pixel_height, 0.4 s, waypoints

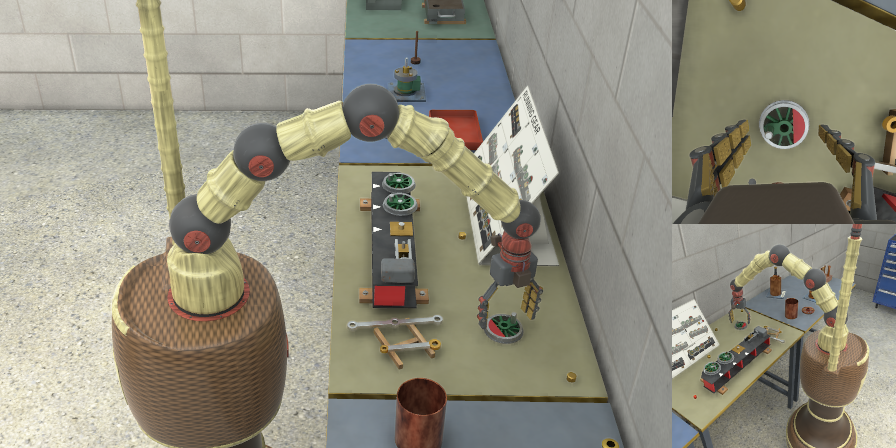R 382 1303 1410, 0 100 0, -93 0 -36, 107. Base. Camera 1345, 0 59 81, 100 1 0

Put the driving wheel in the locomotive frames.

R504321024500499499497 B500500500
